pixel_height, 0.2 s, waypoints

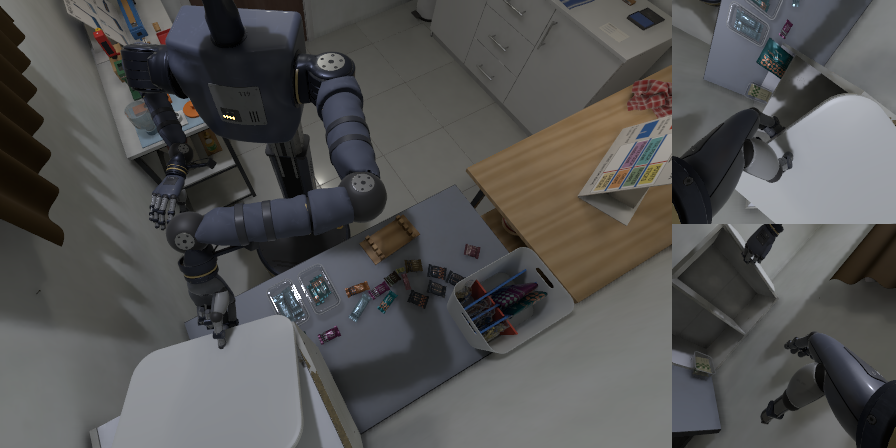R -517 938 439, -7 62 -78, 4 -78 -62, 96, tips 15 -12 123, 21 106 124, 4 106 125, -13 107 122, -28 104 102. L -235 685 64, 13 20 -97, 3 -98 -20, 13, tips 15 -36 120, 22 -63 123, 6 -65 122, -10 -40 61, -21 -39 55. Base. Camera 1274, -3 91 41, 100 3 0

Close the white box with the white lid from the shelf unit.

R175220336500500500500t500500500i500500500r500500500 L224343594487508498507t501506503i501499502m500500502r500500499l500499500 B500500500
